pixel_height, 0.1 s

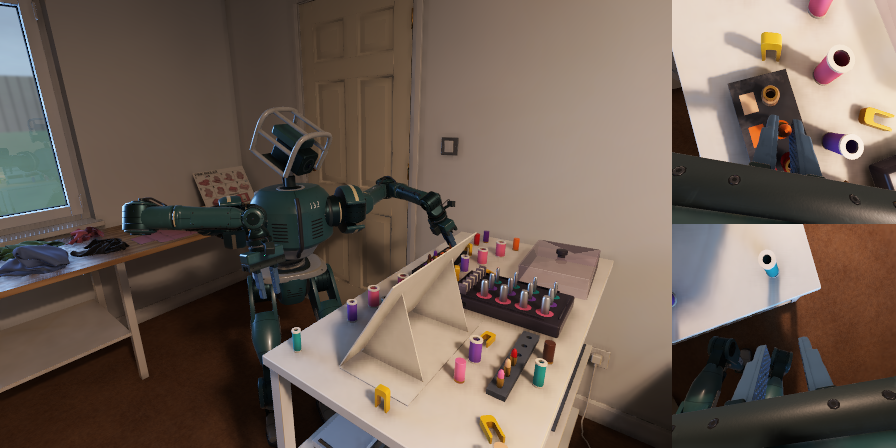R -197 472 913, 14 98 -16, -74 0 -67, 33. L 440 518 1371, 47 86 17, 35 0 -94, 14. Base. Camera 603, -1 30 96, 100 3 0

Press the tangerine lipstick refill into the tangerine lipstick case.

L450243079500500500493
